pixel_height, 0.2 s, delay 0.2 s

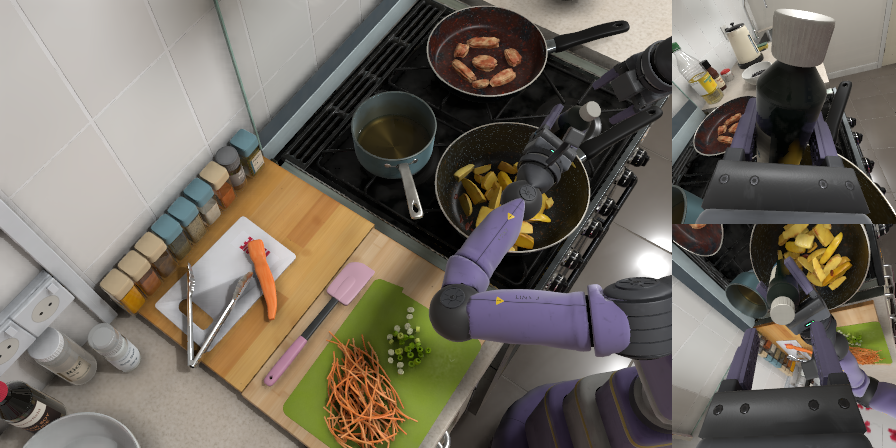R 351 850 647, -35 91 23, 37 36 -86, 48. L 318 954 686, 54 1 84, 76 42 -49, 42. Camera 1173, -7 88 47, 100 8 0

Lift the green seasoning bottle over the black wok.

R607101317499505501495 L567120219500500500490
